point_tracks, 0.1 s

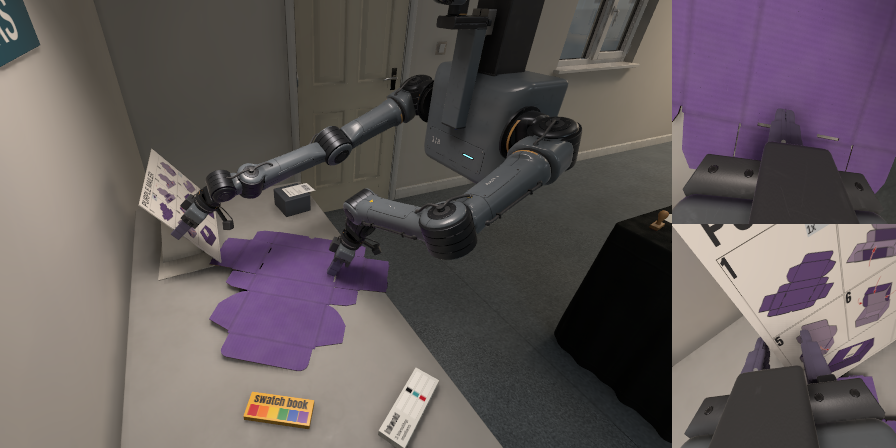R -454 15 1053, -71 56 44, 8 -55 83, 42. L -11 146 1126, -41 73 54, 13 -54 83, 0. Base. Camera 760, 2 -84 -55
0: (202.6, 204.3, 1.001)
1: (175.5, 234.1, 1.027)
2: (184.9, 222.3, 1.079)
10: (347.8, 242.7, 1.061)
11: (331.9, 267.6, 1.135)
12: (331.0, 271.7, 1.118)
base: (0.000, 0.000, 0.000)

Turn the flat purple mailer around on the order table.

0: (203.3, 204.8, 1.007)
1: (176.5, 234.5, 1.033)
2: (185.7, 222.8, 1.085)
10: (349.6, 245.8, 1.068)
11: (334.7, 270.1, 1.145)
12: (333.6, 275.3, 1.124)
